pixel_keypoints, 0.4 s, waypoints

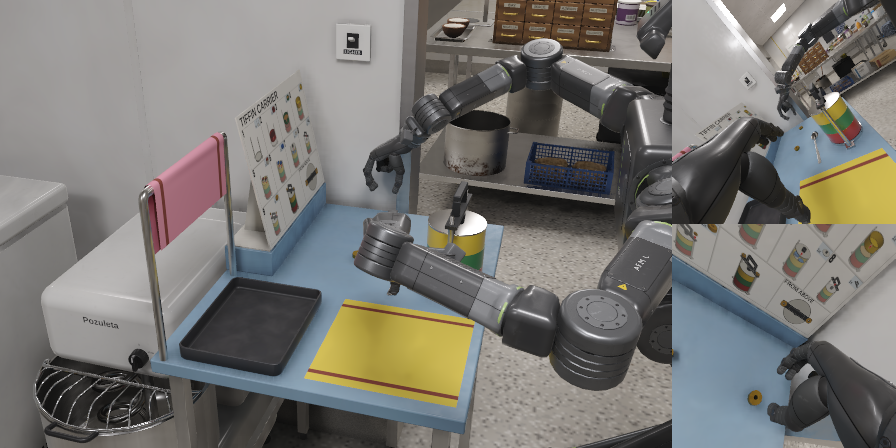R 118 -92 1762, 1 89 45, -89 -20 40, 41, tips 15 19 124, 24 75 125, 6 75 125, -10 40 67, -21 39 60. L 105 59 1242, 6 55 84, -10 84 -54, 96, tips 15 12 123, 21 -106 124, 4 -106 125, -13 -107 122, -28 -104 102. Base. Camera 1642, 0 -89 -45

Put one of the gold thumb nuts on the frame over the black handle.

R549429523559499523534489524t500500500i500500500m500500500r500500500l500500500 L560492500 B500500500
